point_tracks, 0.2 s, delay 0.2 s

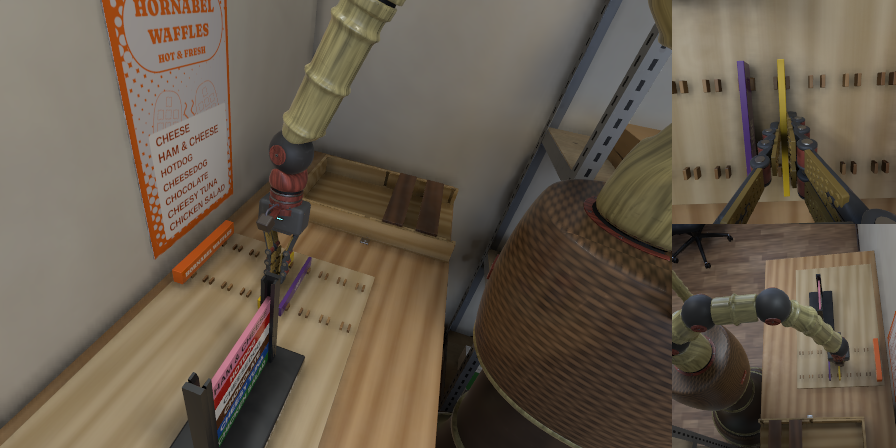R -127 108 779, -17 87 47, -95 -28 17, 7. Camera 574, 13 -81 -57
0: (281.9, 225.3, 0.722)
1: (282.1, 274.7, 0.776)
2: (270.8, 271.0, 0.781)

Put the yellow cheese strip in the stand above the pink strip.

0: (282.5, 211.3, 0.701)
1: (281.2, 262.6, 0.756)
2: (272.5, 259.8, 0.759)
